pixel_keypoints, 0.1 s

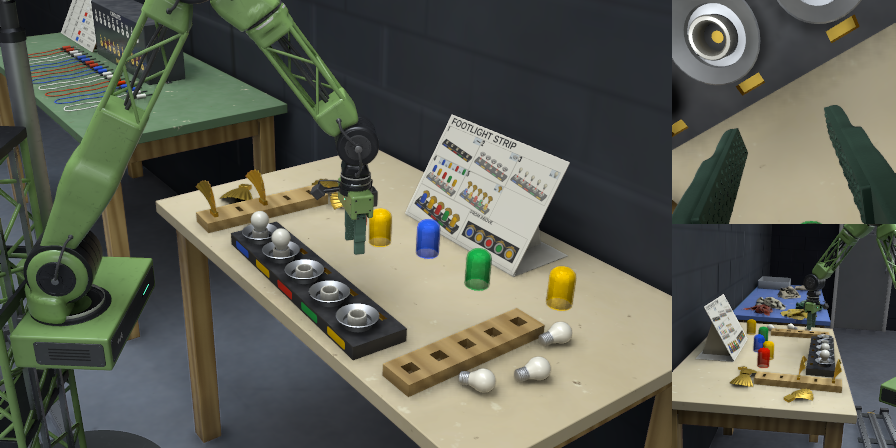R 41 45 1781, 0 90 44, -26 -43 87, 58. Base. Camera 959, 0 -90 -44

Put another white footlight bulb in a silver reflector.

R518454500 B529462516
